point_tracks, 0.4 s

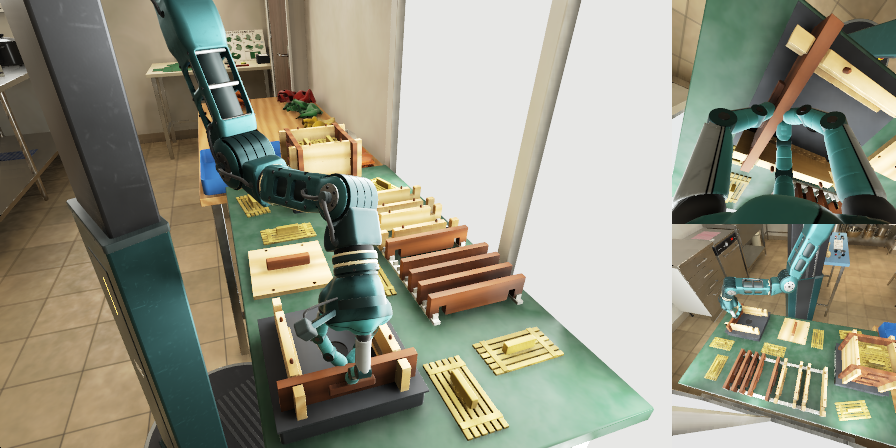R 17 204 590, -8 88 47, -28 -47 84, 8, tips 0 -21 152, 7 4 148, -7 4 148. Base. Camera 562, -2 -86 -50
0: (354.7, 297.1, 0.534)
1: (349.3, 369.5, 0.579)
2: (343.6, 355.2, 0.602)
3: (0.000, -0.021, 0.152)
4: (0.007, 0.004, 0.148)
5: (-0.007, 0.004, 0.148)
base: (0.000, 0.000, 0.000)

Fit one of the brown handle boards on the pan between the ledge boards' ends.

0: (354.7, 297.8, 0.535)
1: (351.7, 376.2, 0.570)
2: (341.4, 350.1, 0.612)
3: (0.000, -0.036, 0.150)
4: (0.016, 0.009, 0.146)
5: (-0.016, 0.009, 0.146)
